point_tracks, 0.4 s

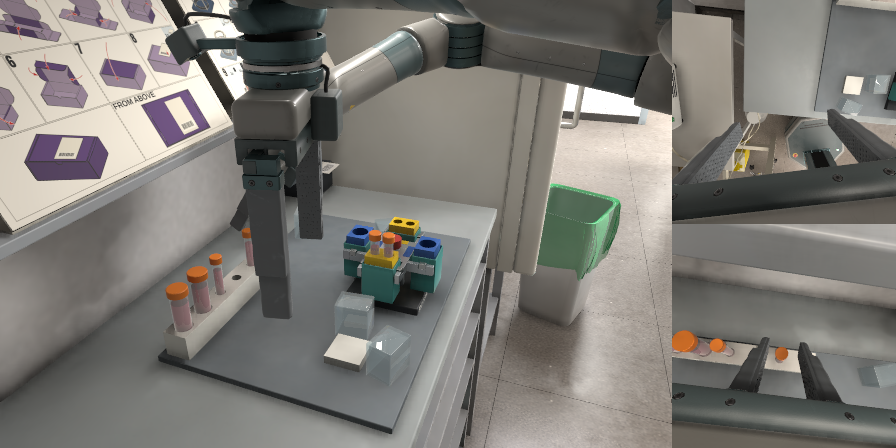R -167 -14 981, -48 66 58, 40 -42 82, 43. L -37 34 497, 3 89 45, 16 -45 88, 128. Base. Camera 1484, -2 -89 -45
0: (272.1, 169.1, 0.912)
1: (235.8, 222.6, 0.955)
2: (254.2, 208.6, 1.007)
10: (286.9, 136.3, 0.443)
11: (311.1, 224.2, 0.562)
12: (274.8, 305.6, 0.432)
base: (0.000, 0.000, 0.000)

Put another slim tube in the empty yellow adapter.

0: (272.7, 174.1, 0.916)
1: (236.4, 227.3, 0.959)
2: (254.4, 213.1, 1.011)
10: (287.0, 136.4, 0.443)
11: (311.1, 224.2, 0.562)
12: (274.9, 305.7, 0.432)
